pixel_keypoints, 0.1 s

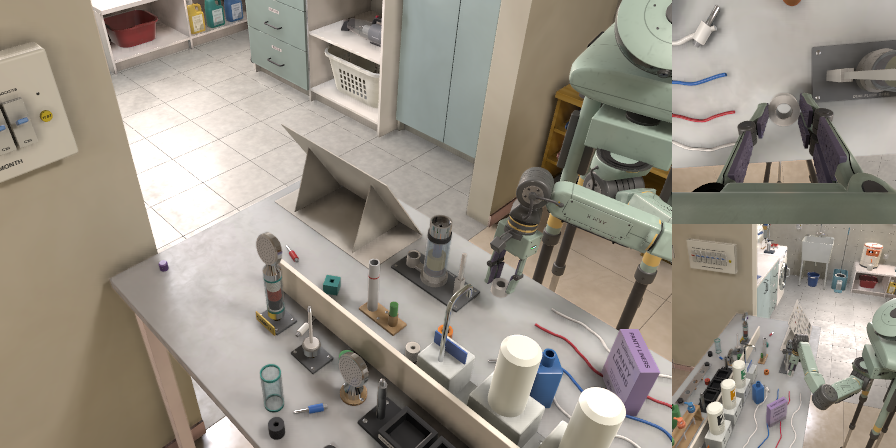R 381 128 1368, -12 82 55, -61 -50 61, 38. Base. Camera 1944, -1 -77 -64

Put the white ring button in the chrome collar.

R680489477673564479656546477 B500500500
